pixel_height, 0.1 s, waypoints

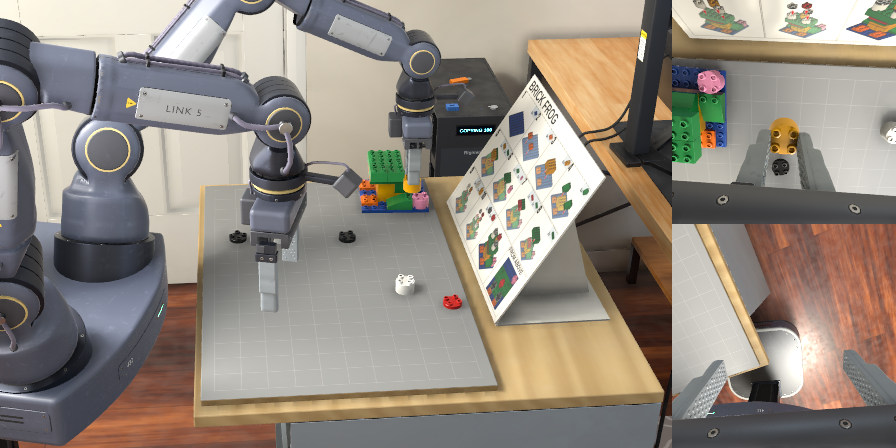R -64 743 1194, 0 100 0, -17 0 -99, 110. L 142 890 1774, 0 100 0, 5 0 -100, 25. Base. Camera 1031, 0 49 87, 100 -1 0

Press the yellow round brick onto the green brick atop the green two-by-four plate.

R279275287500500500500 L407162144500499500476 B500500500
